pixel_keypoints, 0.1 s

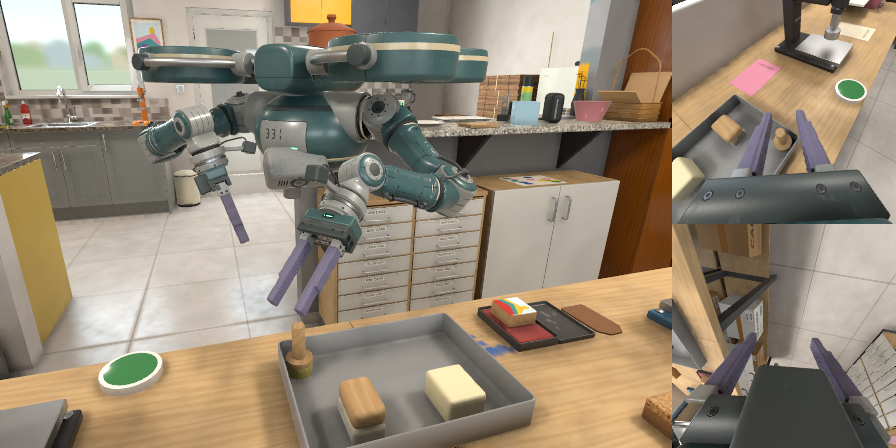R -192 18 817, 33 91 24, -31 -14 94, 80. L -61 100 532, -44 78 -45, -83 -18 52, 35. Camera 379, 0 -95 -32

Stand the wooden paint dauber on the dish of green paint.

R381428500 L501506501442602507481622496
